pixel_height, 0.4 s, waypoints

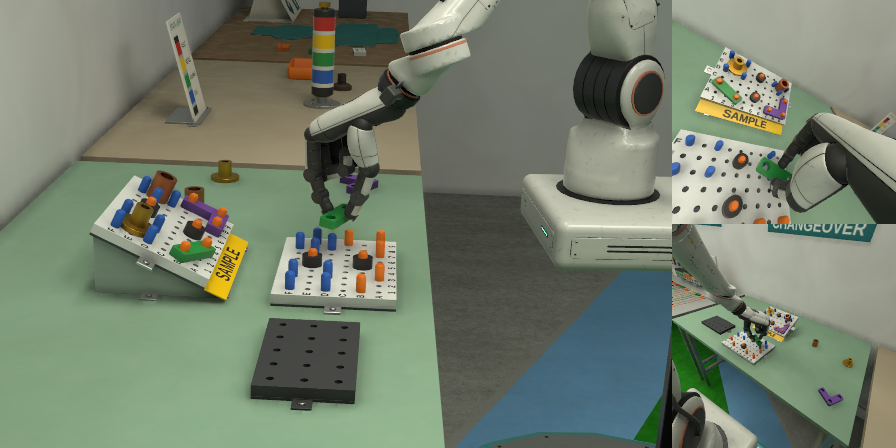R 19 498 1634, -1 100 1, -88 -1 47, 9, tips 21 44 176, 22 84 177, 10 64 89, -14 61 80, -31 59 73. Camera 591, 1 31 95, 100 -3 0

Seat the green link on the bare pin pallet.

R367233090499503499491t502521494i503481493m500500500r500500500l501499500
